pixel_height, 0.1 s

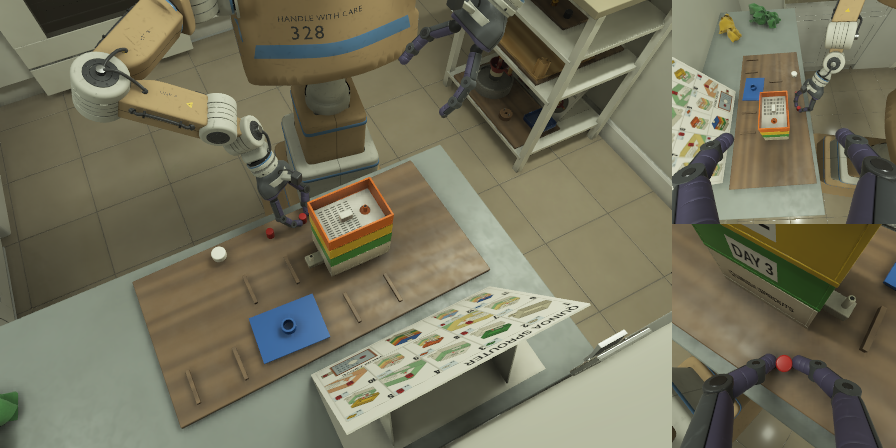R -86 955 559, 45 85 -29, -54 0 -84, 16, tips 0 -16 146, 0 16 146. L 142 585 594, -60 75 -28, -43 0 90, 112, tips 0 65 146, 0 -64 147. Base. Camera 988, -1 87 49, 100 1 0

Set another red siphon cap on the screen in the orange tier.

R301215033500500500493t500504497i500491496 L425081403500500500501i500500500 B500500500
